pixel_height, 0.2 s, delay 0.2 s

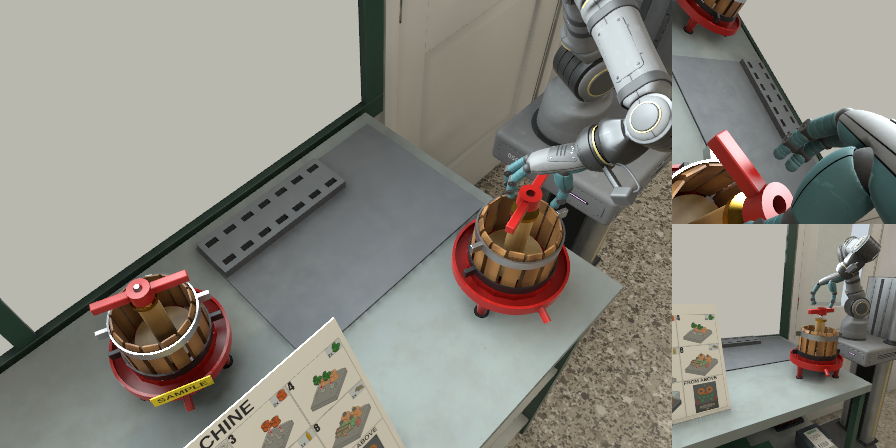R 261 743 591, -6 100 3, -92 -7 39, 53, tips 12 6 104, 20 72 105, 5 72 105. Base. Camera 1024, -5 80 59, 100 6 0

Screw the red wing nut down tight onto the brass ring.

R535210282502453512499t500500500i500500500m500501500 B500500500
